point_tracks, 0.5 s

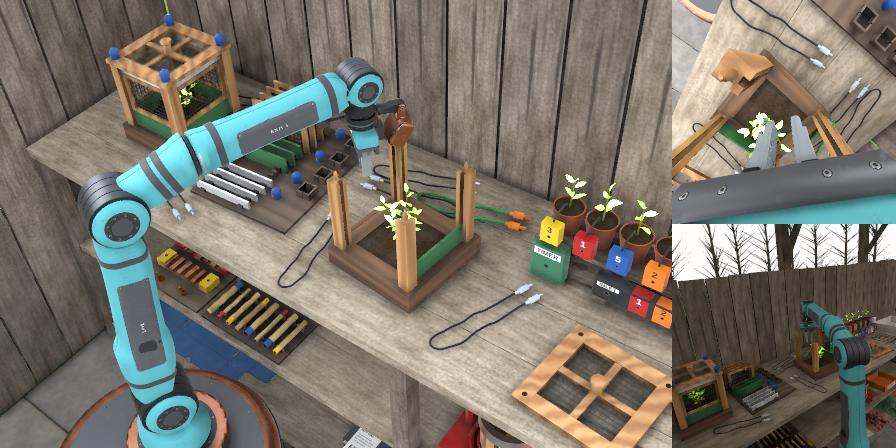R 66 -127 1875, 9 72 68, -20 -66 73, 20. Base. Camera 2298, -9 -72 -69
0: (360.9, 122.3, 1.793)
1: (366.5, 171.4, 1.860)
2: (362.5, 160.4, 1.889)
base: (0.000, 0.000, 0.000)

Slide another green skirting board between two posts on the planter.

0: (319.0, 108.0, 1.897)
1: (323.8, 155.2, 1.964)
2: (324.5, 144.6, 1.993)
